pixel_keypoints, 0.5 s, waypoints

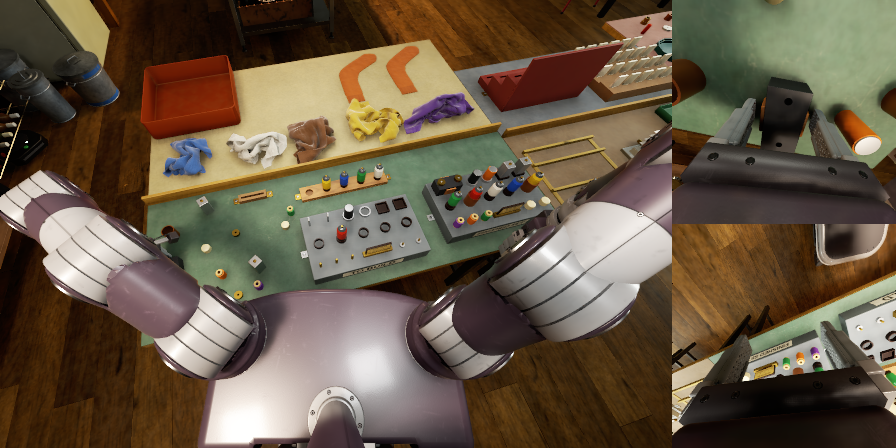R 454 63 670, 1 46 89, -100 0 1, 94. L -526 138 872, 0 47 88, 36 83 -44, 74. Base. Head 0 62. Camera 860, 0 -47 -88

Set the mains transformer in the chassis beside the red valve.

R723504500712538500664538500 L308543500331572515331557485 B500500500 E500500
